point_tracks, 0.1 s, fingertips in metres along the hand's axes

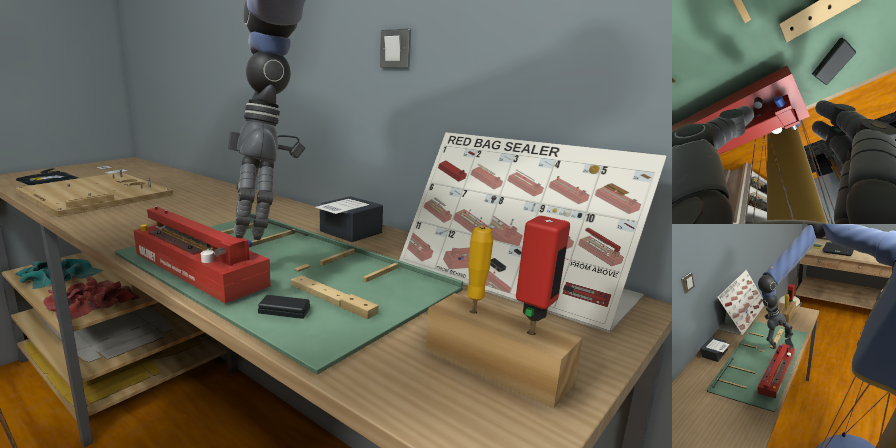R -161 -5 901, -17 98 12, 29 16 -94, 81, tips 0 -52 177, 15 51 178, -15 51 178. Camera 406, 0 -95 -30
0: (255.1, 153.8, 0.887)
1: (241.9, 216.1, 0.949)
2: (248.7, 225.0, 0.854)
3 thumb: (0.000, -0.052, 0.177)
4 index: (0.015, 0.051, 0.178)
5 middle: (-0.015, 0.051, 0.178)

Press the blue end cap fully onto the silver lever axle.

0: (248.2, 151.8, 0.873)
1: (245.6, 214.8, 0.943)
2: (237.4, 224.4, 0.843)
3 thumb: (0.000, -0.053, 0.177)
5 middle: (-0.015, 0.052, 0.178)
